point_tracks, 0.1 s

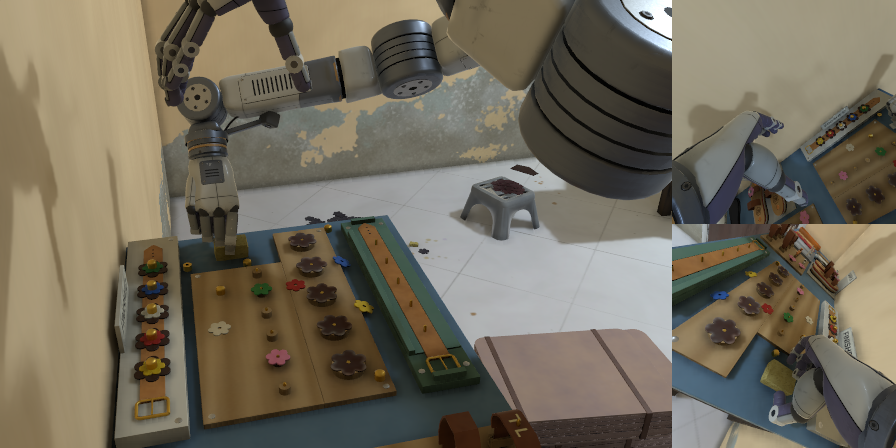R -167 33 1060, 2 87 49, 21 47 -86, 29, tips 16 16 107, 16 77 108, 7 44 74, -10 40 66, -21 39 60. L -90 -132 640, 1 88 48, 99 -8 12, 96, tips 15 12 123, 21 -106 124, 4 -106 125, -13 -107 122, -28 -104 102. Base. Camera 546, -1 -88 -48
0: (220.4, 174.3, 1.002)
1: (226.7, 236.7, 1.081)
2: (229.1, 252.3, 1.040)
3: (0.016, 0.016, 0.107)
4: (0.016, 0.077, 0.108)
5: (0.007, 0.044, 0.074)
6: (-0.010, 0.040, 0.066)
7: (-0.021, 0.039, 0.060)
10: (227.3, -54.9, 0.582)
11: (300.3, 78.7, 0.647)
12: (176.0, 85.7, 0.633)
13: (0.015, 0.012, 0.123)
14: (0.021, -0.106, 0.124)
15: (0.004, -0.106, 0.125)
16: (-0.013, -0.107, 0.122)
17: (-0.028, -0.104, 0.102)
base: (0.000, 0.000, 0.000)

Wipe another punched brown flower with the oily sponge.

0: (221.3, 180.6, 1.007)
1: (227.2, 242.3, 1.086)
2: (229.6, 258.2, 1.044)
7: (-0.021, 0.039, 0.059)
10: (227.3, -55.0, 0.582)
11: (300.4, 78.6, 0.647)
12: (176.1, 85.6, 0.633)
